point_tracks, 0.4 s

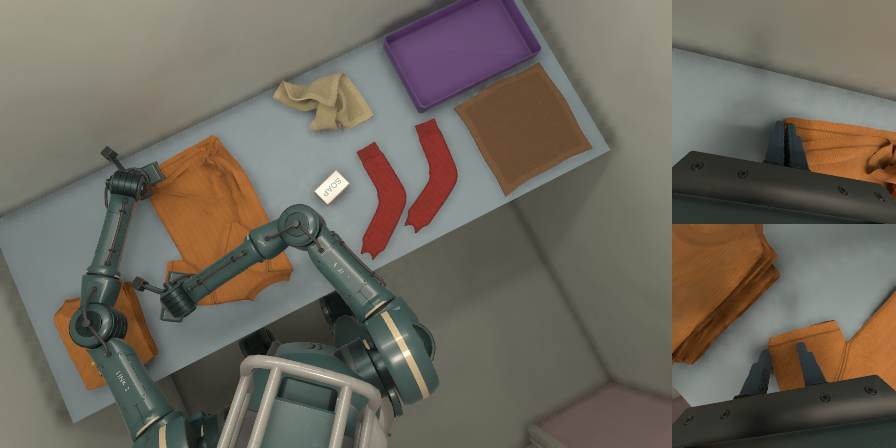R -407 174 1215, -39 8 92, 14 -98 14, 36. L -487 -122 1261, -17 -19 97, 89 -44 7, 4. Base. Camera 2061, 0 -13 -99
0: (175.0, 296.1, 1.105)
1: (168.7, 304.7, 1.211)
2: (172.9, 282.1, 1.219)
10: (135.4, 180.6, 1.145)
11: (149.8, 173.6, 1.262)
12: (141.4, 177.6, 1.260)
base: (0.000, 0.000, 0.000)

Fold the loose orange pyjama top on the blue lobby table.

0: (175.1, 293.2, 1.117)
1: (168.8, 301.9, 1.224)
2: (172.9, 279.5, 1.232)
10: (135.4, 180.6, 1.145)
11: (149.9, 173.5, 1.262)
12: (141.2, 177.6, 1.260)
